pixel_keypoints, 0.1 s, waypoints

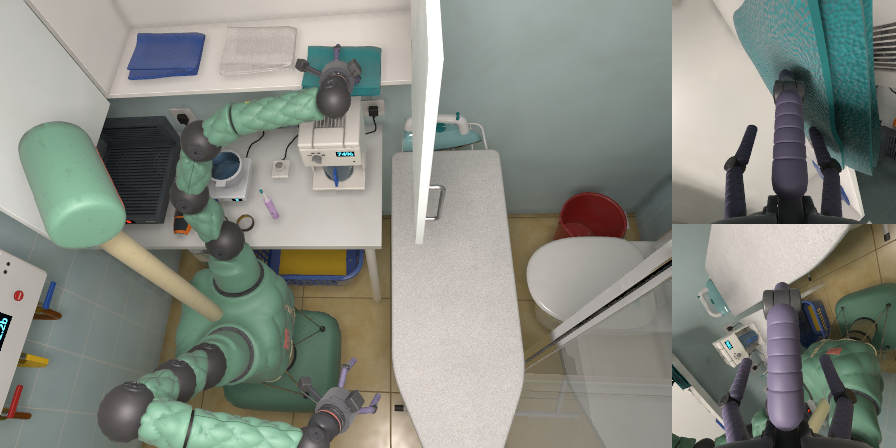R 52 380 1118, 42 -22 88, 14 97 18, 102. L 10 -419 1225, 6 -59 80, 11 80 59, 79. Camera 2297, -12 -43 -89

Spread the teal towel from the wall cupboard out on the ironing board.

R500776500517699500524767500 L499287496505293498500231495
